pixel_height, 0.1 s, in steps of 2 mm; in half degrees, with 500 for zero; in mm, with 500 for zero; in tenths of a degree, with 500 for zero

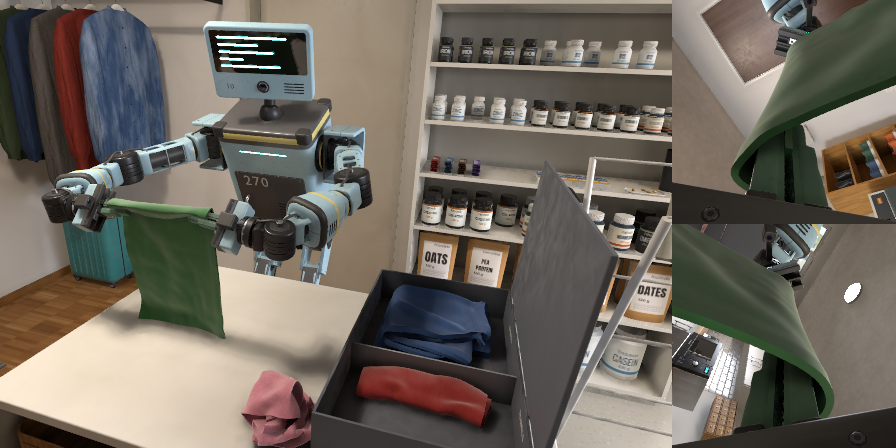R -492 351 1000, 94 -9 -32, 15 -74 66, 3. L -305 340 935, -95 -11 30, -28 74 -61, 3. Base. Camera 1467, 1 35 94, 100 -4 0

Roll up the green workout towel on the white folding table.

R125212554516498494498 L195219560516501495498
